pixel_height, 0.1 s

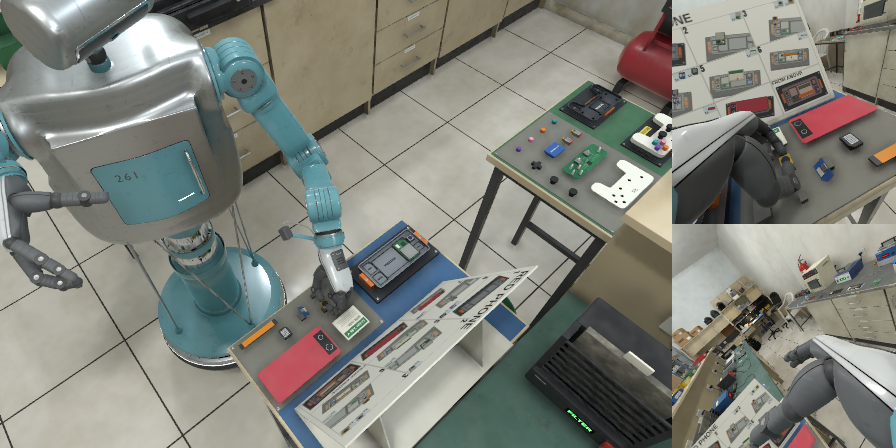R -344 502 349, 97 23 -9, -13 19 -97, 96, tips 15 -12 123, 21 106 124, 4 106 125. L -45 911 445, -30 90 -30, -65 3 76, 5, tips 18 -32 107, 18 -60 108, 6 -44 71. Base. Camera 930, -2 81 59, 100 2 0

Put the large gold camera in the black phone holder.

R084235428 L336295032500500500495t500495497i501507497m500500498 B500500500
